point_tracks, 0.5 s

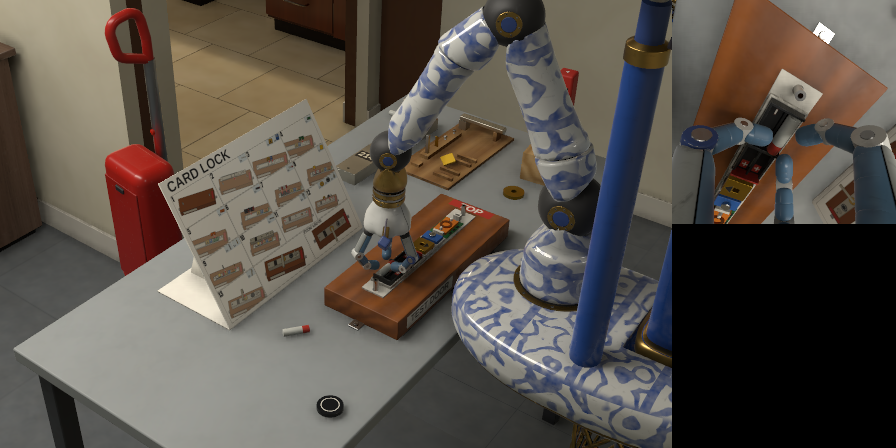R 95 79 1803, -1 82 57, -80 -34 49, 27, tips 0 -21 133, 18 11 133, -19 11 132. Base. Camera 1151, 0 -83 -56
0: (387.0, 212.2, 1.735)
1: (394.7, 268.9, 1.791)
2: (374.5, 260.0, 1.814)
3: (0.000, -0.021, 0.133)
4: (0.018, 0.011, 0.133)
5: (-0.019, 0.011, 0.132)
base: (0.000, 0.000, 0.000)

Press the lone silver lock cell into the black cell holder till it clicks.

0: (387.9, 210.3, 1.730)
1: (395.3, 266.9, 1.787)
2: (375.8, 258.4, 1.809)
3: (0.000, -0.019, 0.133)
4: (0.016, 0.009, 0.133)
5: (-0.017, 0.010, 0.132)
